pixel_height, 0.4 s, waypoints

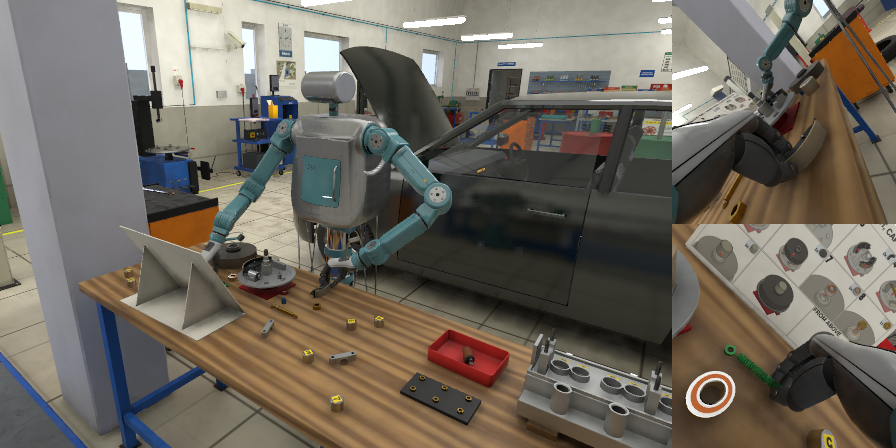R -475 700 1480, 1 100 1, -57 1 -82, 7, tips 15 35 124, 24 57 125, 6 57 125. L -20 687 1403, -36 93 7, 91 36 -18, 2, tips 16 -37 124, 24 -53 126, 6 -54 125. Base. Camera 715, 0 31 95, 100 -1 0

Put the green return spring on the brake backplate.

R210277011501500500493t502518493i498491497m499492496 L324273067500508500498t501484494i497511496m499508496 B500500500
